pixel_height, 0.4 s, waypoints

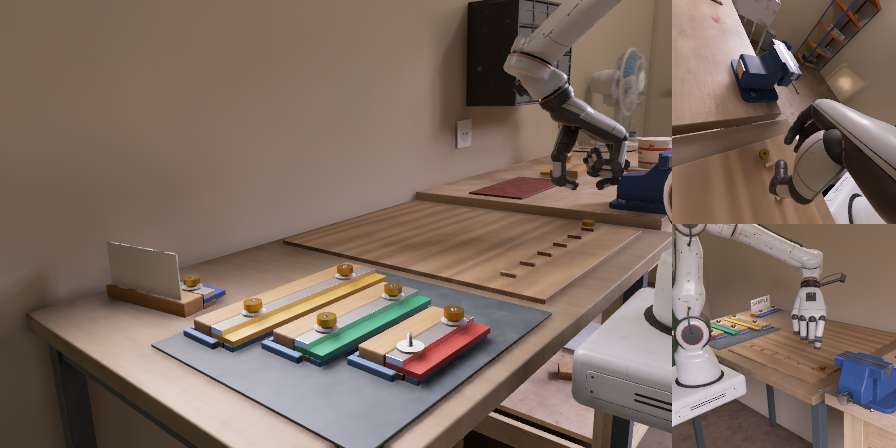R 501 227 1127, -2 100 -2, 100 2 -2, 18, tips 24 39 154, 24 95 157, 8 61 105, -14 57 94, -30 55 84. Camera 317, -1 24 97, 100 4 0

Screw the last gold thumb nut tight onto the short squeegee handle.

R588210046502504498499t500500500i500500500m500500500r500500500l500500500
